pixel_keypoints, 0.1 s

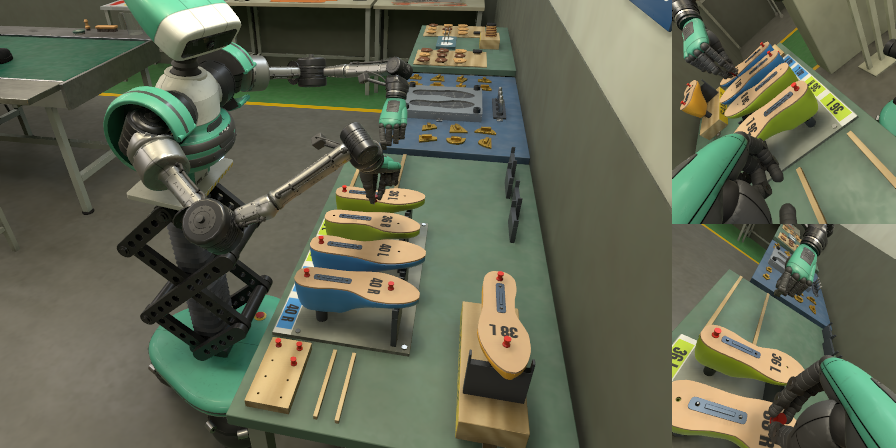R 89 -65 1155, 5 79 62, 46 -57 68, 3, tips 15 37 124, 24 54 126, 6 56 126, -10 43 56, -22 42 51. L 145 -223 1450, 2 82 57, 24 -56 80, 13, tips 17 -27 107, 17 -66 108, 6 -43 74, -10 -40 66, -22 -39 59. Base. Camera 802, -3 -83 -56

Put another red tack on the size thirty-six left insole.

R549374533548444533551438528t501510497i498494498m500494498r500500500l501499501 L550325500550381498548387502t500500500i500500500m500500500r500500500l501499500 B500500500
